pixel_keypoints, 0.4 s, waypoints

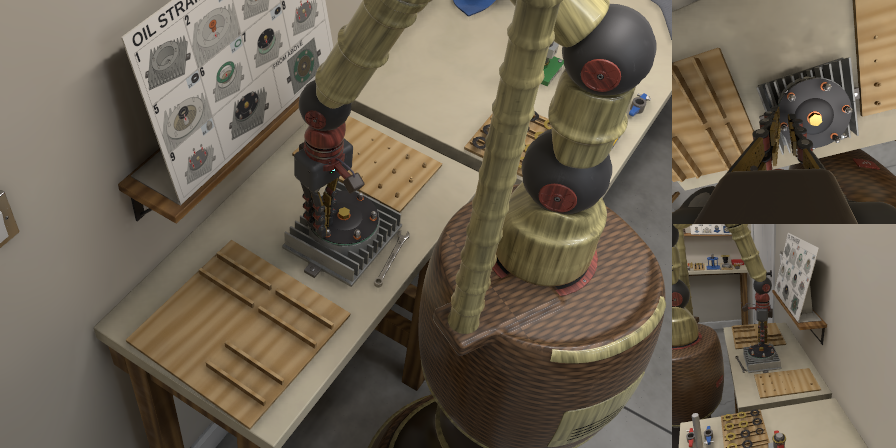R -25 -8 1625, -3 64 76, 76 -49 44, 13. Camera 1329, 3 -64 -77

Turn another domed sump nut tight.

R498438491489513492503499492
